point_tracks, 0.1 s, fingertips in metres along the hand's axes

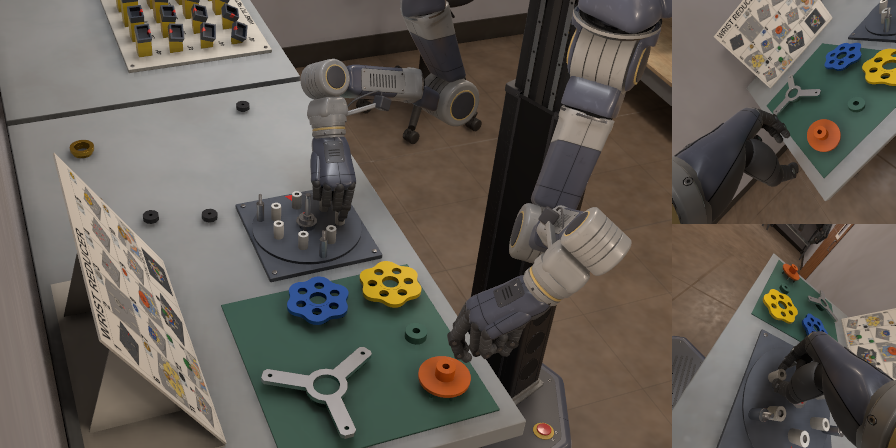R 7 -24 1754, -4 78 62, 18 62 -76, 5, tips 16 32 124, 16 59 125, 7 45 63, -10 42 56, -22 41 51. L 212 177 1377, -4 78 63, 100 -3 9, 41, tips 15 -19 124, 23 -75 125, 7 -75 126, -10 -40 66, -22 -39 60. Base. Camera 1125, 4 -78 -63
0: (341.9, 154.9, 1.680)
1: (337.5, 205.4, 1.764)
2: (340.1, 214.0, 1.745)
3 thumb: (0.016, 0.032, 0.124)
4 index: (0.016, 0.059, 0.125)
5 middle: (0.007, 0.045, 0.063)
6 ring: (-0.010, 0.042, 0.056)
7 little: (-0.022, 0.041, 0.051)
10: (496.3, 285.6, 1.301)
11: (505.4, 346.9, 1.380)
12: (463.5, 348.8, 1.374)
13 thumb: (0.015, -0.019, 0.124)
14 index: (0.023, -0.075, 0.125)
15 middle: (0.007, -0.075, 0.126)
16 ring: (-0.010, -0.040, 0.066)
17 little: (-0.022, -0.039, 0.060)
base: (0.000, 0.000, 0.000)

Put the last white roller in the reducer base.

0: (341.7, 157.0, 1.682)
1: (337.6, 208.2, 1.765)
2: (339.7, 214.9, 1.750)
3 thumb: (0.016, 0.043, 0.121)
4 index: (0.018, 0.047, 0.122)
5 middle: (0.007, 0.045, 0.062)
6 ring: (-0.010, 0.043, 0.056)
7 little: (-0.021, 0.041, 0.052)
10: (496.1, 285.7, 1.301)
11: (505.2, 347.0, 1.379)
12: (463.5, 348.9, 1.374)
15 middle: (0.007, -0.074, 0.126)
16 ring: (-0.010, -0.040, 0.065)
17 little: (-0.021, -0.039, 0.059)
